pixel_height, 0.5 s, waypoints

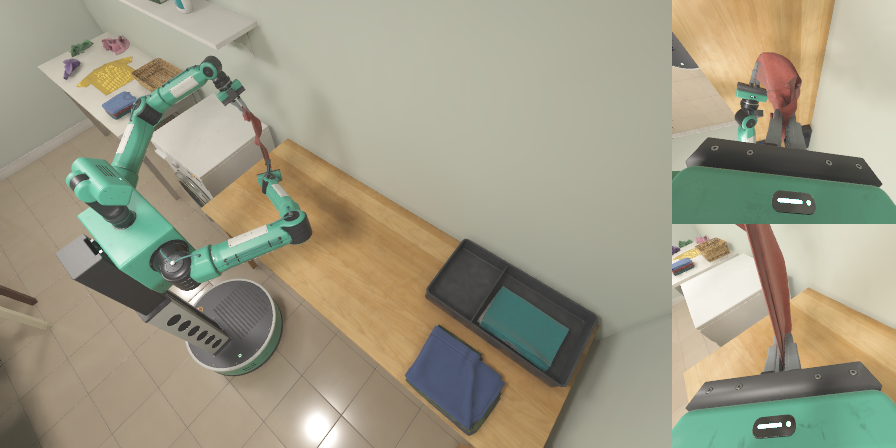R -433 1173 1069, -24 47 85, 96 2 26, 4. L -466 876 1150, 41 90 -17, 80 -26 54, 7. Base. Camera 1415, -7 84 53, 100 8 0

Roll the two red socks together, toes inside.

R266172241501489501497 L241111540490511491501 B500500500
